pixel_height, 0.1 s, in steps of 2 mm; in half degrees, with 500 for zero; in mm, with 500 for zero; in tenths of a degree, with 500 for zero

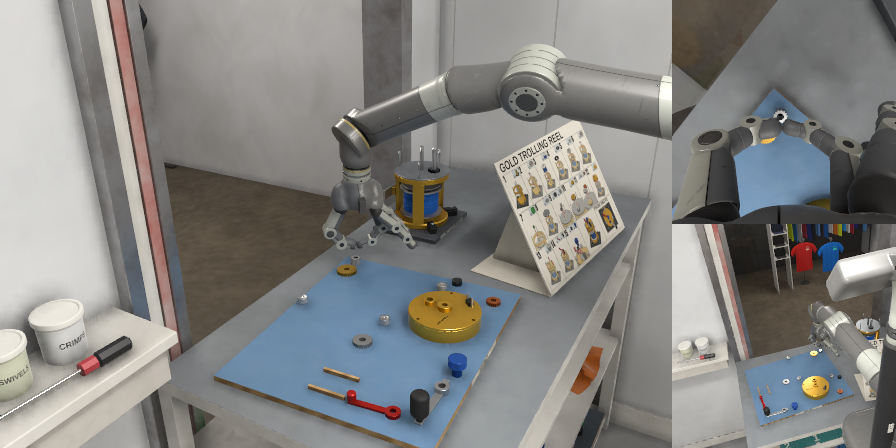R 21 666 1338, -2 99 11, 99 0 16, 0, tips 0 -15 158, 30 121 160, 0 8 160, -30 120 160. Base. Camera 1522, -2 41 91, 100 4 0

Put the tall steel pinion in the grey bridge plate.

R356245428500500500501t500504500i500504497m500501500r500504497 B500500500
